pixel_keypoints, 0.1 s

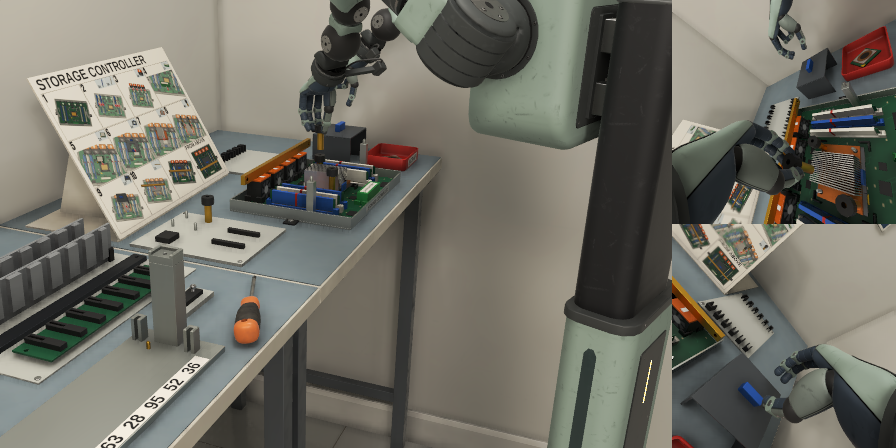R 10 -284 1721, -3 93 36, -93 -16 32, 28, tips 12 19 104, 20 60 105, 5 59 105, -8 34 56. L -30 -191 1462, -2 93 36, 49 32 -81, 14, tips 13 -25 104, 18 -53 105, 3 -50 105, -10 -46 102. Base. Camera 481, 2 -93 -36

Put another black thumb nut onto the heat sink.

R505236500514317499493314501t500500500i500501500m500500500r500500500 L504266519506358522501355515t501485495i499509497m501506497r500500500 B500500500
